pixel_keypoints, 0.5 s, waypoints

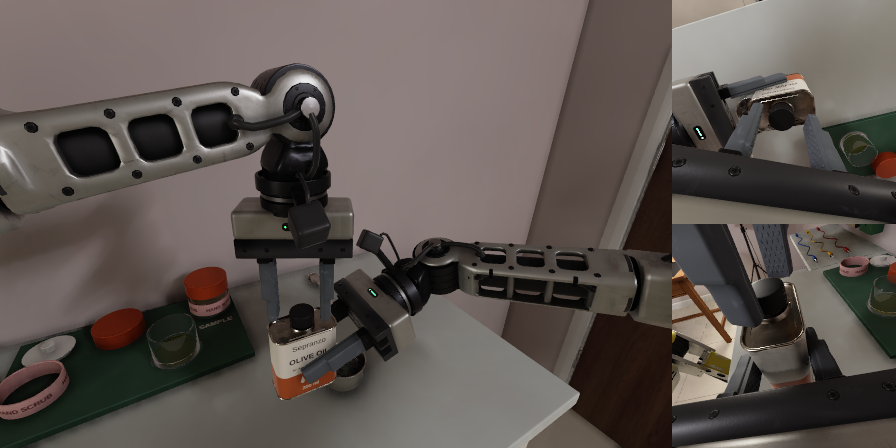R -37 156 371, -84 48 -25, -44 -35 83, 43. L -40 92 343, -1 93 38, -100 0 -2, 46. Base. Camera 426, 0 -92 -38

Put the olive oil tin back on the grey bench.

R610631524533705610523660588 L452447501439609495496589529 B500500500
